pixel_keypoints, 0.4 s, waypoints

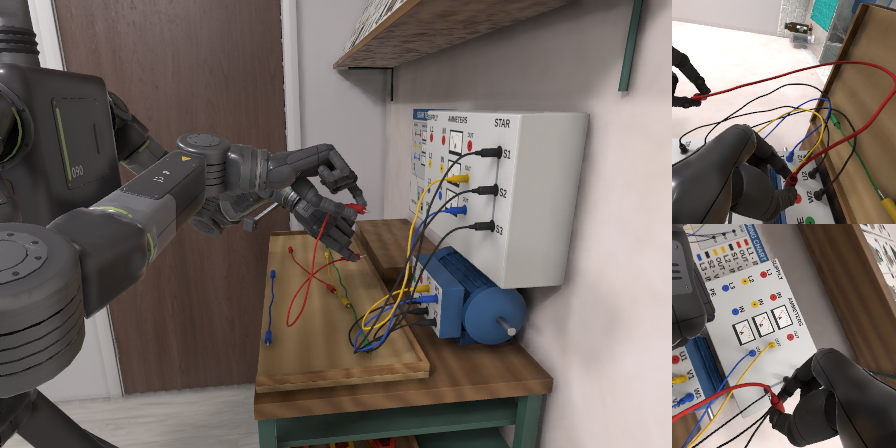R 28 -27 616, 77 64 3, 59 -72 36, 1, tips 15 35 124, 16 58 126, 7 45 63, -10 43 56, -22 42 51. L 26 58 790, 71 65 26, -23 -14 96, 1, tips 13 -35 124, 16 -57 126, 7 -45 63, -10 -43 56, -22 -41 51. Base. Camera 418, -1 -96 -28

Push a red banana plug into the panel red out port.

R473399500533479479540467477t502512496i502489496m500500500r500500500l501500500 L505508532546572503548575509t503488496i502513496m500501500r499499499l500500500 B500500500
